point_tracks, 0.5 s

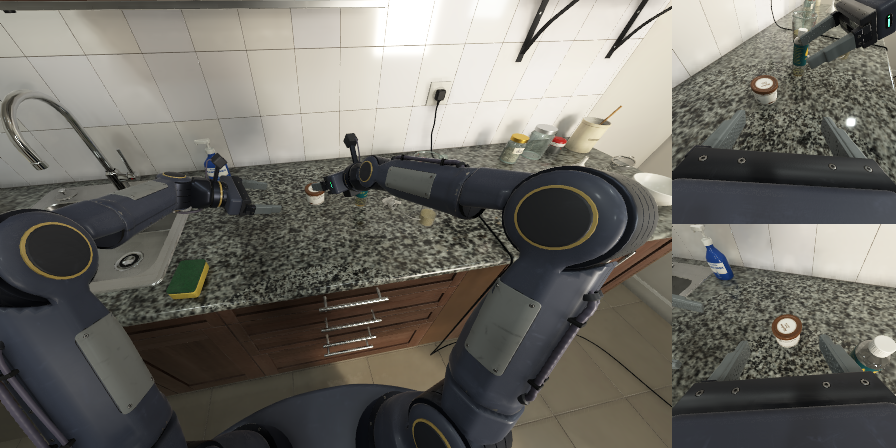R -17 -125 690, -49 -9 87, 82 -39 42, 92. L -188 -77 668, 75 -2 66, 51 65 -56, 100. Camera 1431, 0 -71 -70
0: (351.9, 176.9, 0.586)
1: (312.8, 186.4, 0.666)
2: (344.7, 174.3, 0.713)
10: (222.9, 193.4, 0.589)
11: (276.1, 209.0, 0.634)
12: (261.1, 184.0, 0.702)

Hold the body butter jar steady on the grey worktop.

0: (343.2, 175.2, 0.614)
1: (307.3, 185.1, 0.696)
2: (338.5, 173.3, 0.742)
10: (250.9, 186.2, 0.687)
11: (294.7, 202.6, 0.725)
12: (282.0, 182.5, 0.800)
